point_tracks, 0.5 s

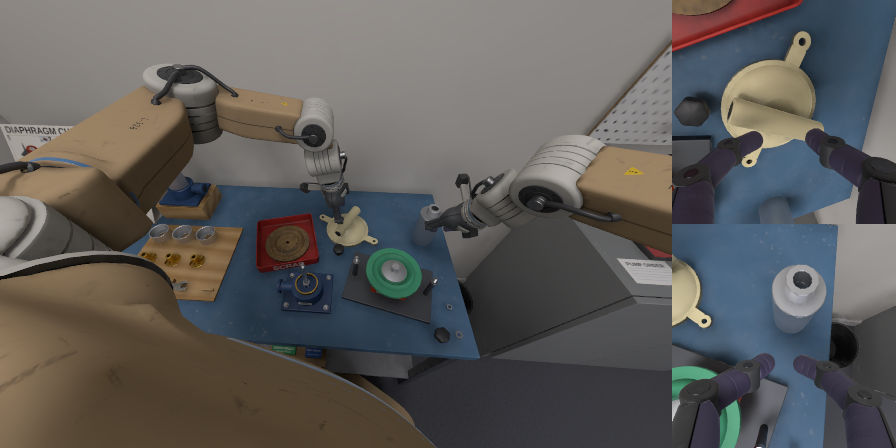R 262 10 569, 2 20 98, 100 -2 -1, 15, tips 0 -16 146, 0 16 147. L 16 -41 677, 18 39 90, 7 -92 39, 35, tips 0 26 146, 0 -26 147. Base. Head 32 50. Camera 605, 0 -64 -77
0: (467.0, 215.8, 0.452)
1: (433.5, 227.4, 0.569)
2: (447.6, 227.0, 0.569)
3: (0.000, -0.016, 0.146)
4: (0.000, 0.016, 0.147)
10: (333.1, 187.6, 0.569)
11: (341.1, 200.9, 0.688)
12: (340.0, 217.7, 0.666)
13: (0.000, 0.026, 0.146)
14: (0.000, -0.026, 0.147)
base: (0.000, 0.000, 0.000)
head: (0.559, 0.870)

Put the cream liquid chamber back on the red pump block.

0: (466.9, 215.9, 0.452)
1: (433.5, 227.4, 0.569)
2: (447.5, 227.0, 0.569)
10: (343.8, 178.7, 0.583)
11: (338.0, 200.8, 0.699)
12: (352.2, 215.0, 0.666)
13: (0.000, 0.033, 0.146)
14: (0.000, -0.033, 0.147)
